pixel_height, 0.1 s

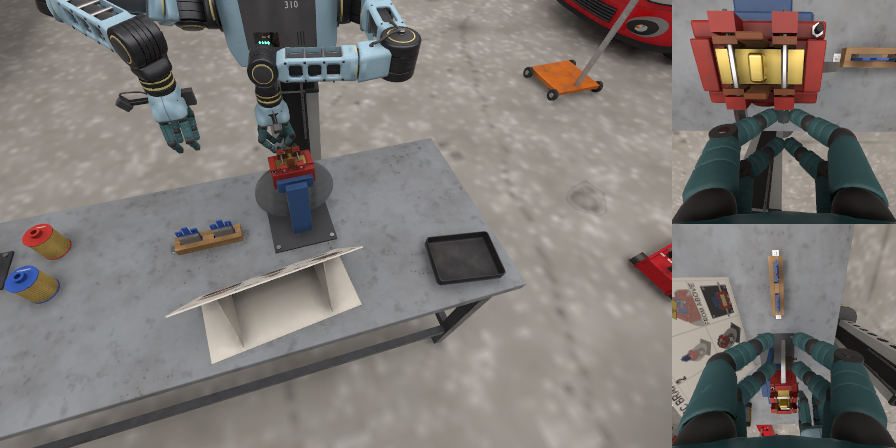R -335 507 564, 0 100 0, -26 0 97, 18, tips 19 -17 131, 19 17 131, -19 17 131, -19 -17 131. L -156 612 676, 0 100 0, -96 0 -27, 9, tips 19 12 131, 19 -13 131, -19 -6 131, -19 8 131. Base. Camera 883, 1 83 56, 100 -1 0

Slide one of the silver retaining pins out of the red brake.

R186140376500500500499t500500499i500500500m500500500r500500500 L276142271500500500491t500491496i500514494m500513493r500488493 B500500500
